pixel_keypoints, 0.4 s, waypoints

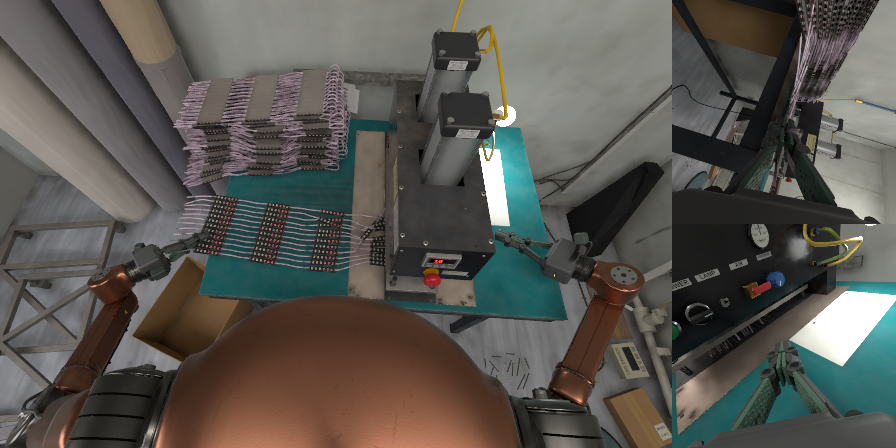R 466 34 915, -69 -38 62, 67 -66 34, 0. L -394 39 976, 81 -46 37, 9 -52 -85, 2. Camera 1692, 0 -46 -89

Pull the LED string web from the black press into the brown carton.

R711545500662522498667511501 L309546491350515498351519490
